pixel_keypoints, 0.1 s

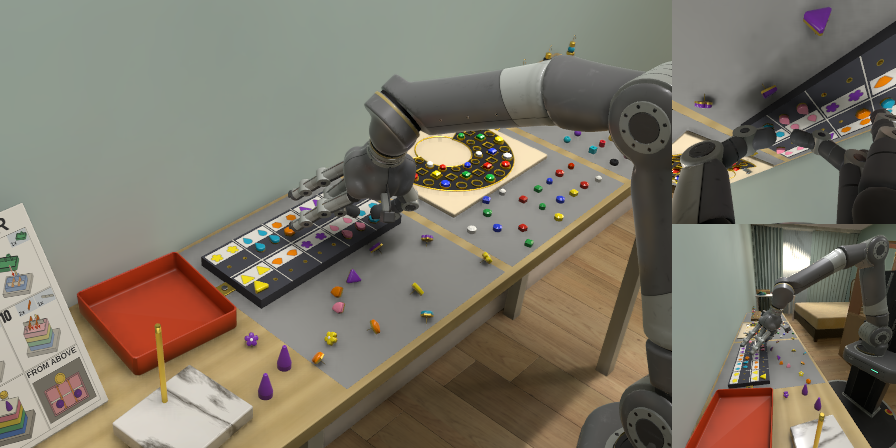R 47 -17 1523, -16 52 84, -99 -5 -16, 16, tips 0 -21 158, 30 115 165, 0 18 161, -30 115 165. Base. Camera 939, 5 -80 -59

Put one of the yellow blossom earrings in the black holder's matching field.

R551405495548476490530473493t500500500i500508493m500500500r500508493 B500500500
